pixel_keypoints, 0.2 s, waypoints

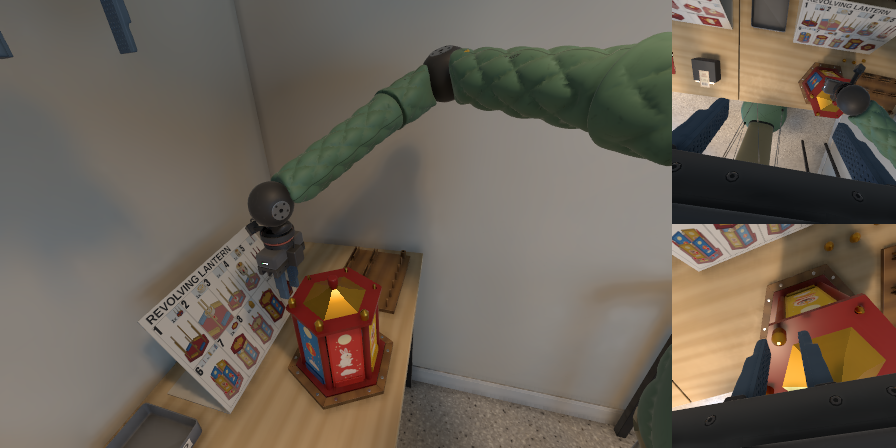R -105 143 695, 9 87 48, 41 -47 78, 31. L -269 -184 311, 10 87 48, 39 -48 79, 110. Base. Camera 710, -9 -87 -48

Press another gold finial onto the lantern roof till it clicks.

R443510553444583555459567542 L161078501293227501153230502 B500500500
